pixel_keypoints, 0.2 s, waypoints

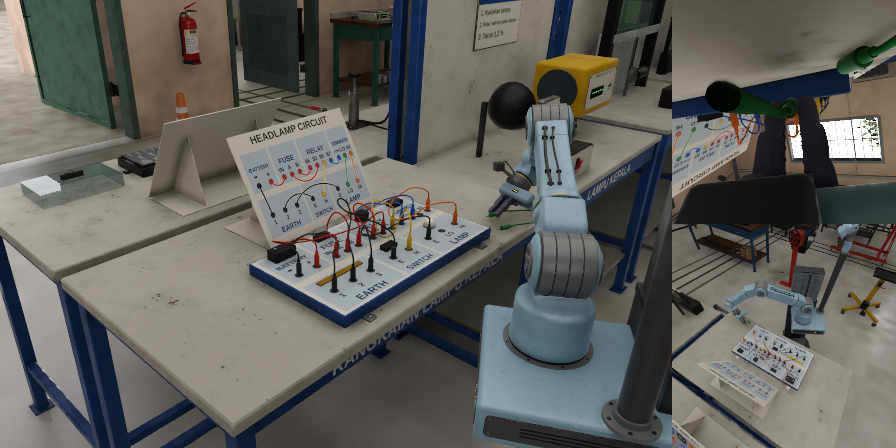R 442 -38 1604, -69 71 -13, 53 38 -76, 10. Base. Camera 666, 0 -90 -43

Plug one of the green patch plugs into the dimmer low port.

R673420502649470490655472497 B500500500
